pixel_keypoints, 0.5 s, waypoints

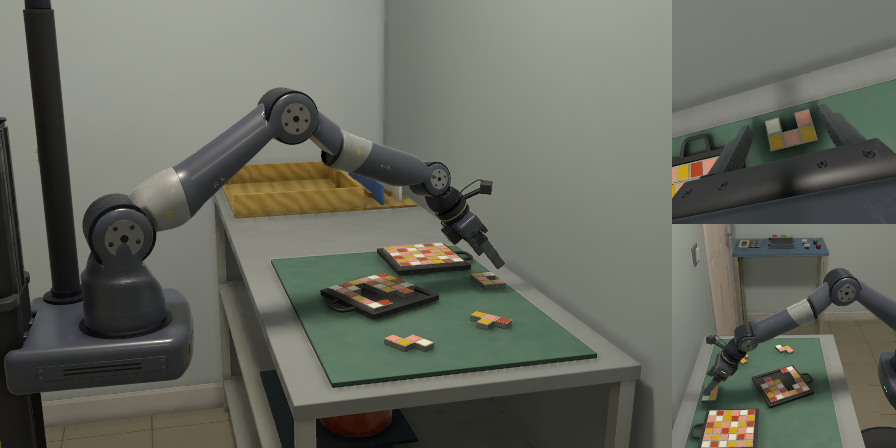R 326 67 1685, 61 71 35, 24 26 -94, 86. Base. Camera 588, -1 -96 -27

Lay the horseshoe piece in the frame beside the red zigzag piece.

R619513507640561506661584507 B500500500
